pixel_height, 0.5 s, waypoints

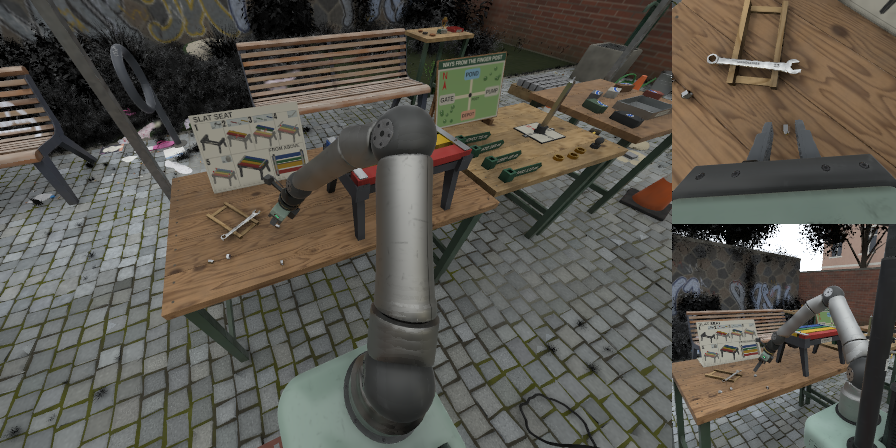R -210 624 582, -49 85 21, 40 0 92, 30. Camera 678, 0 75 67, 100 0 0

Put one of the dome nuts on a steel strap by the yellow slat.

R278224016500511500500
